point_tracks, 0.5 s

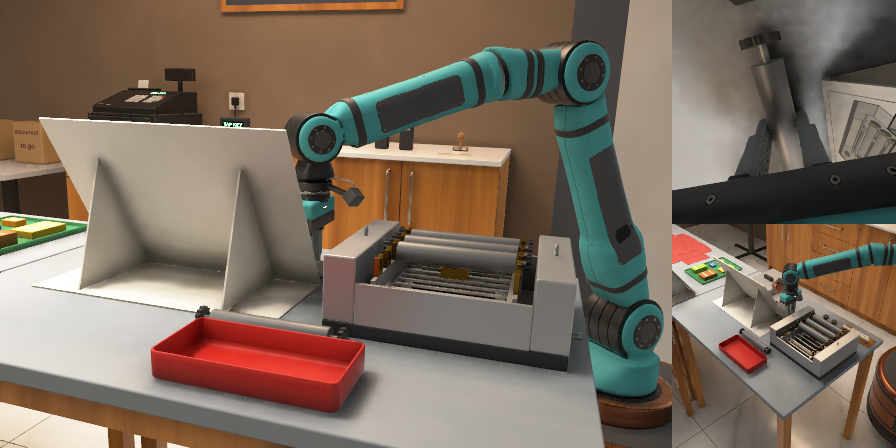R -44 73 1059, -3 98 21, -33 19 -92, 27. Camera 296, 3 -98 -21
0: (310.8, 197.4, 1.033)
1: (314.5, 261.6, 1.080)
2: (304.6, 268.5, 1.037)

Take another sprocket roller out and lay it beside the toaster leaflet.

0: (311.1, 197.2, 1.032)
1: (315.8, 260.7, 1.084)
2: (303.8, 269.2, 1.031)
